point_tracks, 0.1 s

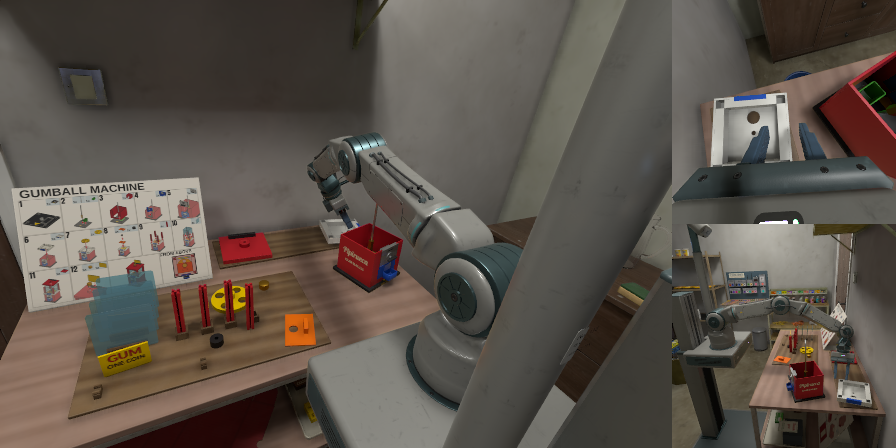R 40 -8 1171, 40 75 53, 27 45 -85, 42. Base. Camera 615, 9 -89 -45
0: (332.6, 194.0, 1.108)
1: (343.7, 216.9, 1.197)
2: (348.8, 224.6, 1.144)
base: (0.000, 0.000, 0.000)

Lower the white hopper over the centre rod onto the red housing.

0: (333.2, 198.9, 1.119)
1: (344.2, 221.1, 1.209)
2: (349.3, 229.0, 1.156)
